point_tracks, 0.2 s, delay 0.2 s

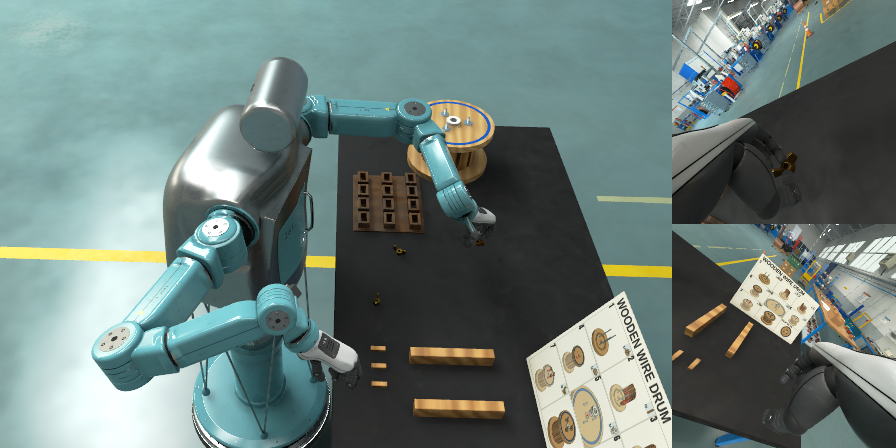R 0 296 1210, -2 72 70, 96 21 -19, 26, tips 16 18 124, 15 75 125, 6 43 74. L 368 49 1669, -3 72 69, -81 39 -44, 6, tips 18 -31 107, 19 -59 108, 6 -45 66. Base. Camera 2157, 2 -72 -69
0: (336.3, 342.2, 1.126)
1: (323.5, 376.2, 1.214)
2: (346.6, 382.4, 1.205)
3: (0.016, 0.018, 0.124)
4: (0.015, 0.075, 0.125)
5: (0.006, 0.043, 0.074)
10: (484.2, 208.1, 1.586)
11: (472.0, 243.8, 1.663)
12: (479.0, 239.9, 1.675)
13: (0.018, -0.031, 0.107)
14: (0.019, -0.059, 0.108)
15: (0.006, -0.045, 0.066)
base: (0.000, 0.000, 0.000)

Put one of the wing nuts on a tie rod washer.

0: (336.2, 342.2, 1.126)
1: (323.6, 376.2, 1.214)
2: (346.5, 382.4, 1.205)
3: (0.015, 0.018, 0.124)
10: (484.2, 208.2, 1.586)
11: (472.4, 243.6, 1.664)
12: (478.5, 240.2, 1.674)
13: (0.018, -0.033, 0.105)
14: (0.019, -0.055, 0.106)
15: (0.007, -0.045, 0.066)
base: (-0.038, 0.032, -0.003)
